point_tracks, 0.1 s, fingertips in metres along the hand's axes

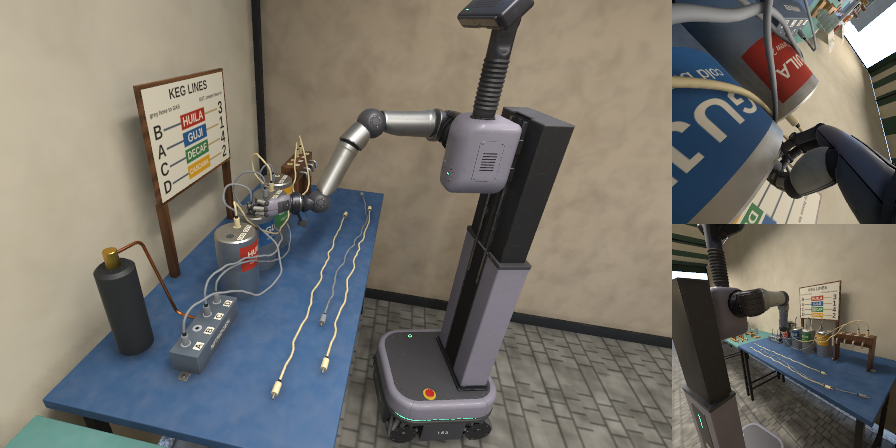R -253 -56 1104, -93 -20 32, -37 36 -86, 9, tips 11 28 104, 20 51 105, 5 47 105, -8 36 47. Base. Camera 726, 5 -87 -48
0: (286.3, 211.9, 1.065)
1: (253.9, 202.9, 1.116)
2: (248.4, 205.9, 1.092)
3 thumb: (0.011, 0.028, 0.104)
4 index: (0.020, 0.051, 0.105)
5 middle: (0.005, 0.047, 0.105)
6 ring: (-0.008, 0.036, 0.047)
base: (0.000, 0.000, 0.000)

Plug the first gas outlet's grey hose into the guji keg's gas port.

0: (286.9, 216.1, 1.076)
1: (254.2, 208.3, 1.125)
2: (250.4, 210.0, 1.107)
3 thumb: (0.015, 0.044, 0.098)
4 index: (0.019, 0.043, 0.103)
5 middle: (0.005, 0.038, 0.101)
